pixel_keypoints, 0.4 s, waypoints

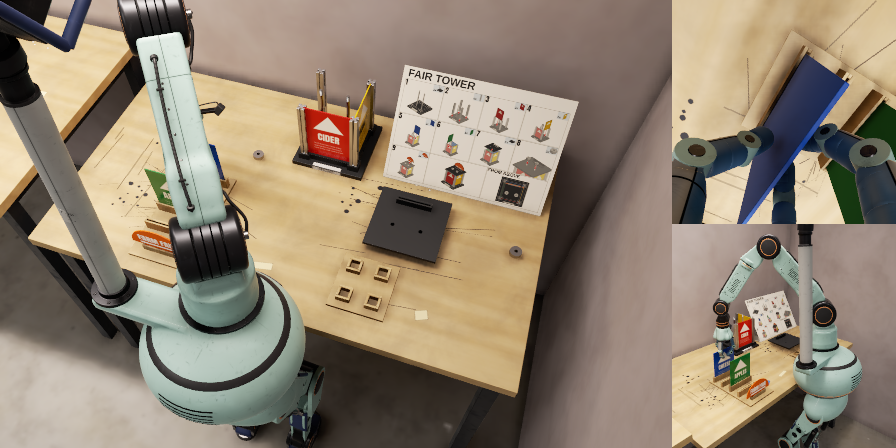R -361 -192 1485, 2 57 82, -33 78 -53, 20, tips 0 -18 147, 16 9 146, -16 9 147. Base. Camera 1252, -2 -57 -82

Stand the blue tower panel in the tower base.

R346338507360383504356394509t500508500i494497500m508495500 B500500500
